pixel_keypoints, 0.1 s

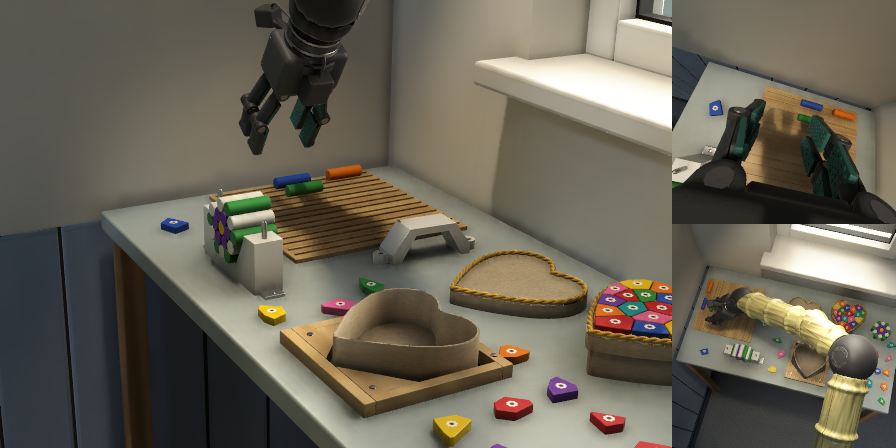R -70 -119 1373, -28 59 76, 87 -16 46, 58. Camera 1295, 1 -94 -35

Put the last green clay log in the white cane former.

R479258537426361536480350535
